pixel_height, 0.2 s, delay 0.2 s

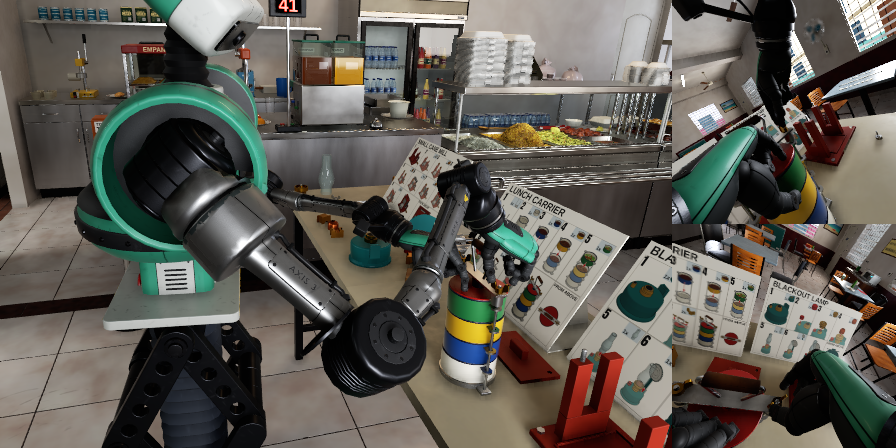R 305 397 805, -1 97 23, 100 2 -5, 12, tips 17 28 125, 15 67 126, 7 43 71, -10 40 65, -21 39 58. L 227 451 861, 38 84 -39, -79 51 34, 28, tips 15 -16 125, 15 -76 125, 6 -43 74, -10 -41 66, -22 -39 59. Base. Camera 646, 1 35 94, 100 -2 0

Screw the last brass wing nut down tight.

R503269264498495500496t499502500i501496499m500500503r500500501l500500501 L447293184501500504485t500500500i501512498m500500500r500500500l500500499 B500500500
